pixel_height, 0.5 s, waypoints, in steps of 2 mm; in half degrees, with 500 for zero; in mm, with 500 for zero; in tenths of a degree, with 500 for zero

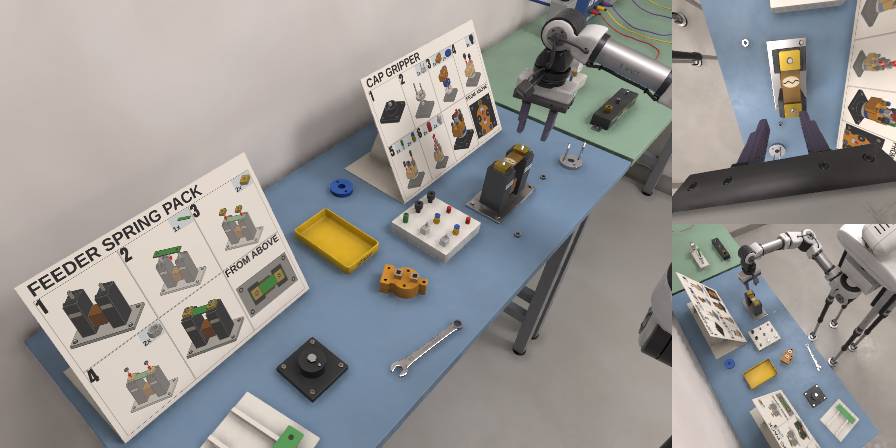R 426 676 993, 0 100 0, -81 0 58, 42. Base. Camera 1736, 0 69 72, 100 0 0

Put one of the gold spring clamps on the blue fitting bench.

R505156511500515500500 B500500500
